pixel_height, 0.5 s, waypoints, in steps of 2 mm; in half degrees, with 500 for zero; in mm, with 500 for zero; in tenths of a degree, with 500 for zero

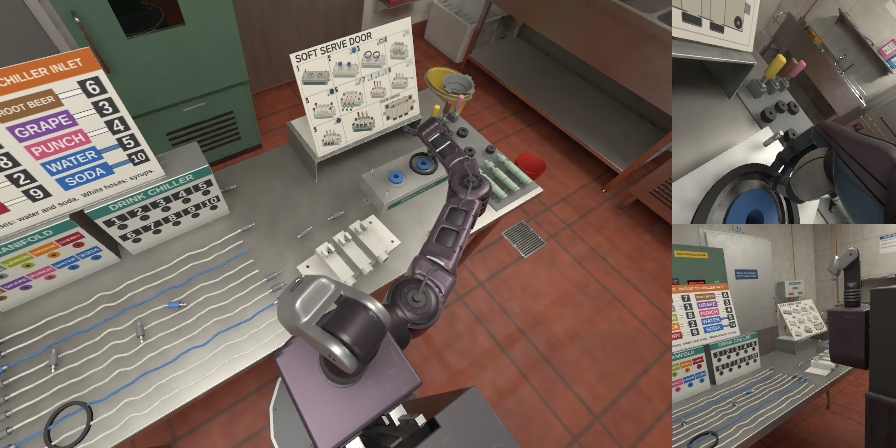R 357 806 766, 6 100 -2, 69 -2 72, 2, tips 13 32 104, 20 46 105, 5 47 105, -9 36 47, -18 35 42. Base. Camera 1703, 3 86 52, 100 -4 0

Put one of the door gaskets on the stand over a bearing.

R431154448503500503509t500494500i500506500m500506500r500500500l500500500 B500500500
